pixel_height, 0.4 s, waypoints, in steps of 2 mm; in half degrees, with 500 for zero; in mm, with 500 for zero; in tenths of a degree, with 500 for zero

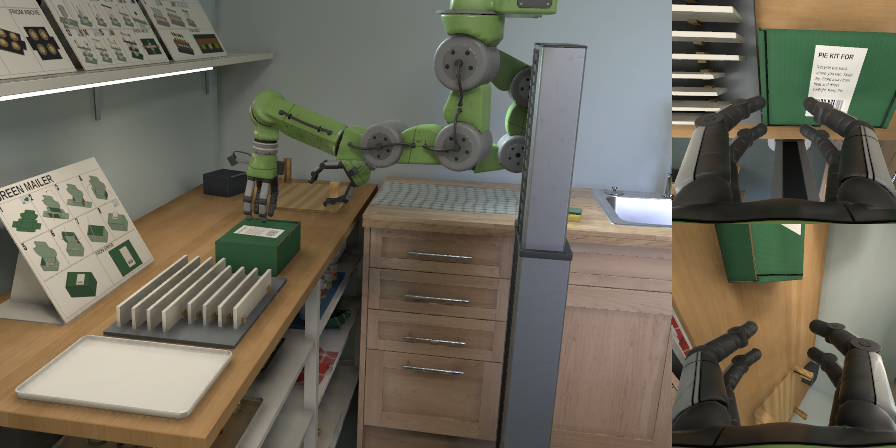R -29 439 1945, -81 57 16, -56 -82 12, 57, tips 18 -37 147, 18 36 147, -18 37 147, -18 -37 147. L -175 446 1706, -8 100 2, 20 -1 98, 41, tips 18 28 146, 18 -28 146, -18 -28 146, -18 28 147. Base. Camera 1477, 1 27 96, 100 -2 0

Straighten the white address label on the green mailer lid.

R320189519500500500501t500500501i500500500m500500500r500500500 L245214525500500506499t500500500i500500500m500500500r500500500 B500500500
